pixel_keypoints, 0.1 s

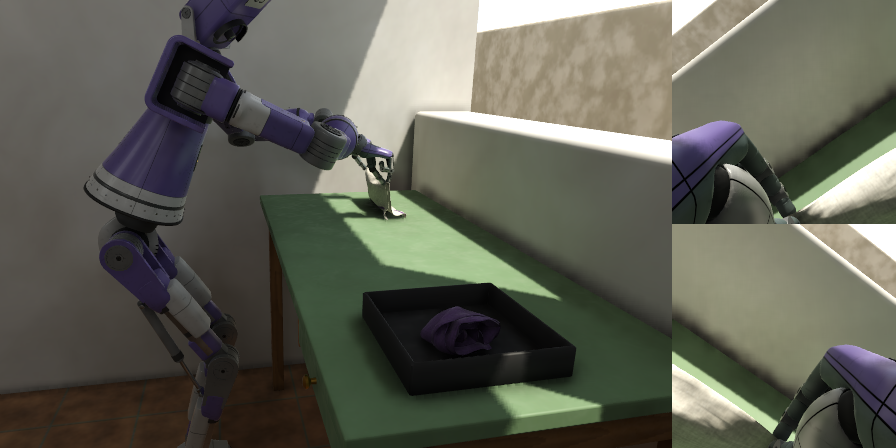R 154 -135 1622, 26 91 32, 94 -31 12, 0, tips 16 40 123, 16 55 124, 6 45 62, -10 43 56. L 108 -207 1861, 25 91 32, -95 30 -12, 0, tips 16 -40 123, 17 -54 123, 7 -45 63, -10 -43 55. Base. Camera 1230, 1 -96 -27

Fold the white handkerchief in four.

R526393500532449500541446501t500509497i502490496m500500500r500500500 L510377500516425500522423500t501492497i501508497m500501501r500500500 B500500500
